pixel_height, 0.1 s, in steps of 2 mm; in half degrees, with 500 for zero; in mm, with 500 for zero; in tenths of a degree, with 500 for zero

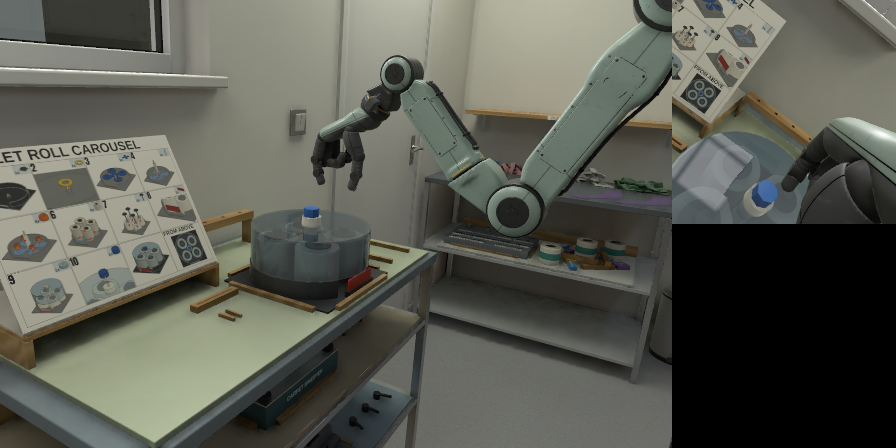R 11 215 1108, -2 100 0, -85 -2 52, 38, tips 20 17 149, 20 95 150, 8 52 89, -13 48 80. Base. Camera 1342, 1 27 96, 100 -5 0

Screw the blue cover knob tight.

R339178565499500499500t500500500i500500500m500500500r500500499 B500500500
